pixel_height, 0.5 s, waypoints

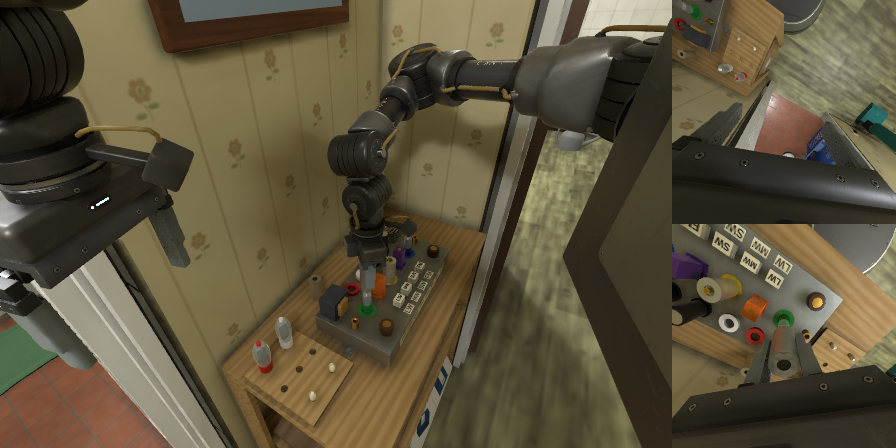R 38 510 515, -1 100 0, 20 0 -98, 31. L -201 218 206, 0 100 0, -28 0 -96, 110. Base. Camera 671, -3 58 82, 100 6 0

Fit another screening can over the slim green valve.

R366282141500501500469 L134297453 B500500500
